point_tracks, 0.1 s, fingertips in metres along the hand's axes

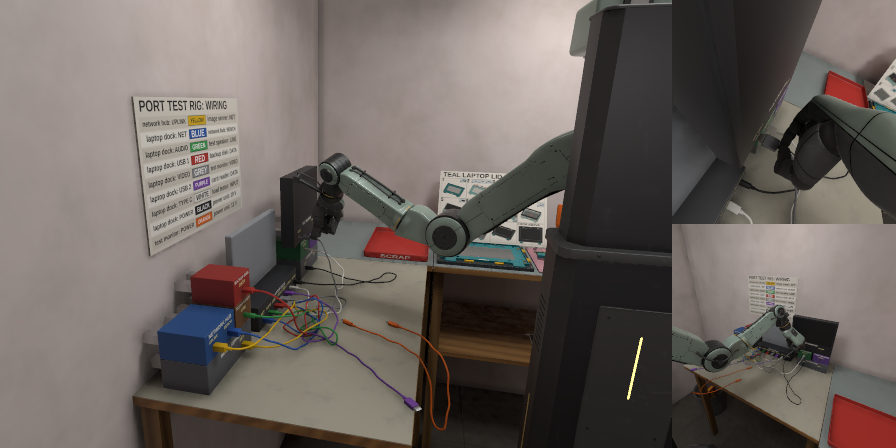R -63 48 1327, -30 94 18, 22 -12 97, 0, tips 22 45 129, 25 64 132, 9 54 76, -14 52 67. Base. Camera 545, 1 -96 -27
0: (326.1, 201.5, 1.305)
1: (313.2, 239.5, 1.317)
2: (315.0, 238.4, 1.336)
3 thumb: (0.022, 0.045, 0.129)
4 index: (0.025, 0.064, 0.132)
5 middle: (0.009, 0.054, 0.076)
6 ring: (-0.014, 0.052, 0.067)
base: (0.000, 0.000, 0.000)

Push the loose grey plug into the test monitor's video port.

0: (323.6, 201.3, 1.306)
1: (310.8, 239.3, 1.318)
2: (312.6, 238.2, 1.338)
3 thumb: (0.023, 0.051, 0.126)
4 index: (0.026, 0.059, 0.128)
base: (0.000, 0.000, 0.001)
